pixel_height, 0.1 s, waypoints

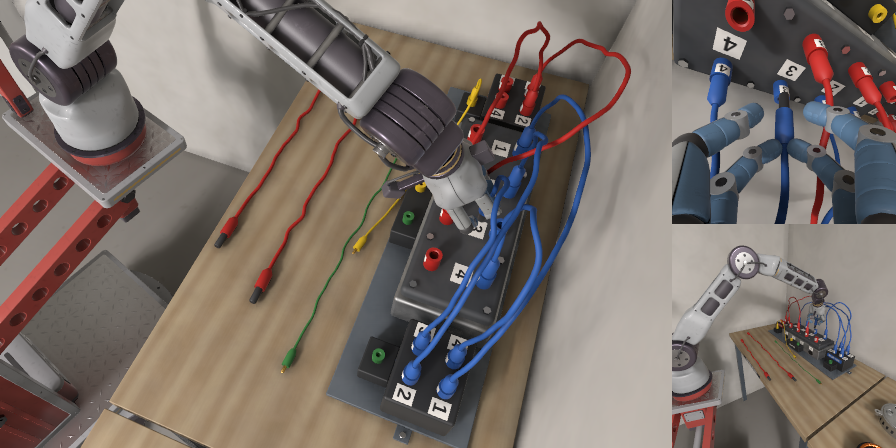R 206 626 434, 51 84 17, -17 -9 98, 33, tips 18 -24 147, 18 25 146, -18 10 146, -18 -10 146. Base. Camera 852, 0 85 53, 100 -1 0

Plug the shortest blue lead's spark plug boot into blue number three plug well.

R503198216492478493501t500500500i500500500m500480490r500519490 B500500500
